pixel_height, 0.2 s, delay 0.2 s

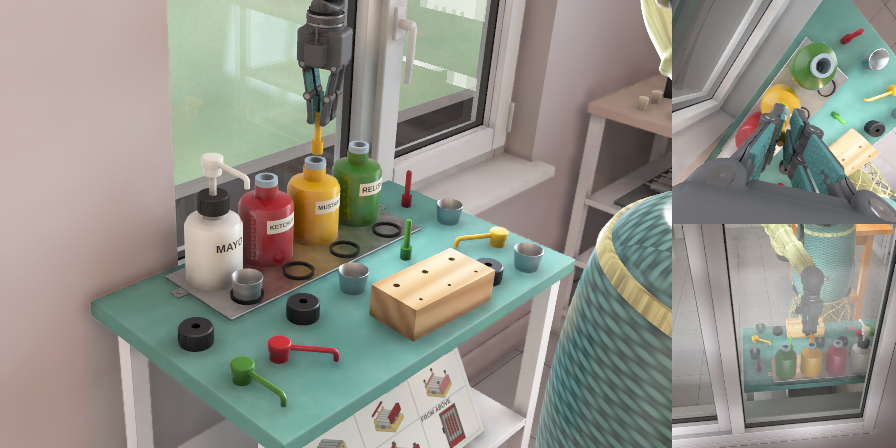R 0 512 1406, 0 100 1, 93 0 -37, 10. Camera 751, 2 46 89, 100 -5 0

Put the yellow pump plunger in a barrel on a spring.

R320124214500500500498
